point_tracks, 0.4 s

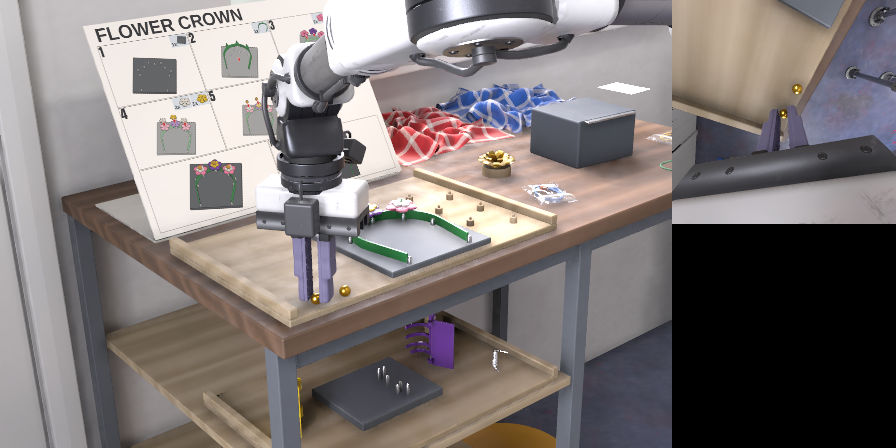R -22 70 1038, 3 93 36, 96 8 -29, 12. Camera 469, -4 -93 -36
0: (310.7, 182.5, 0.995)
1: (301.1, 286.2, 1.042)
2: (329.2, 289.0, 1.033)

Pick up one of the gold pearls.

0: (313.9, 127.7, 0.999)
1: (305.8, 233.6, 1.046)
2: (330.7, 235.7, 1.038)
